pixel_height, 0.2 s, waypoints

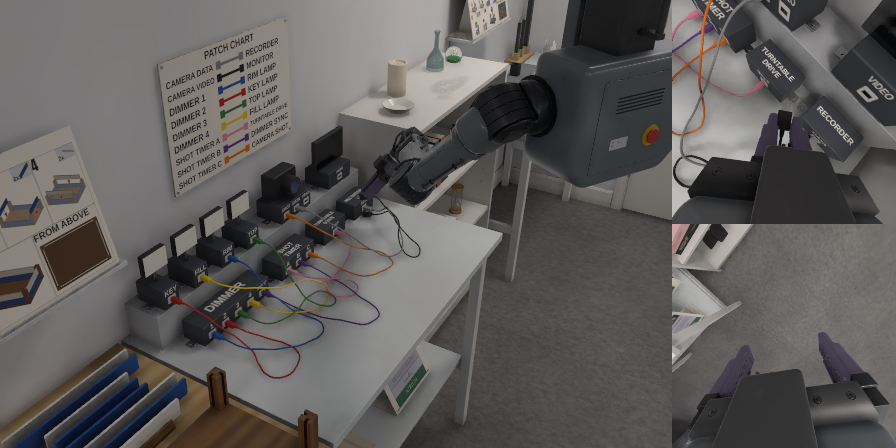R 807 950 2075, 0 100 0, 88 0 47, 94. L 95 1005 1881, -64 77 -8, -13 0 99, 20. Base. Camera 1126, 0 51 86, 100 0 0

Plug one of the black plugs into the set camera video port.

R585148175 L351187152500529502480 B500500500
